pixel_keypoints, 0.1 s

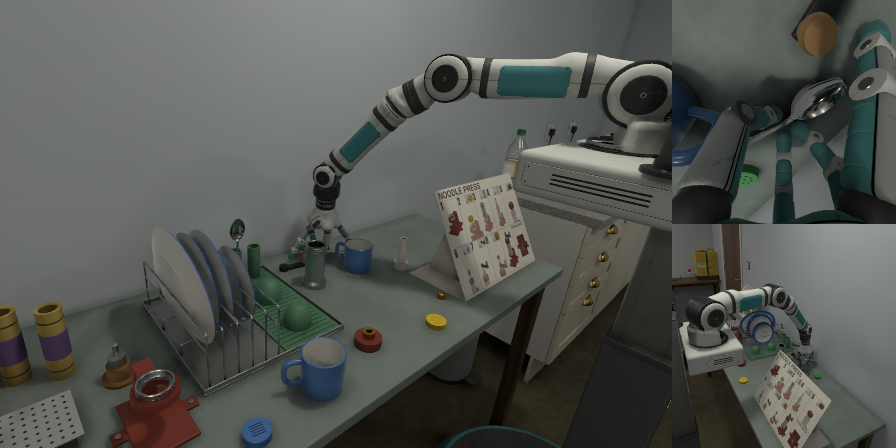R -45 78 1241, -9 88 47, -23 -48 85, 16, tips 0 -17 147, 100 -33 139, 10 12 147, -9 13 147, -99 -32 140. Base. Camera 552, 6 -93 -37

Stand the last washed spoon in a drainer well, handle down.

R488485500486541497484530503t500500500i511497491m501501500r499501500l488497491 B500500500
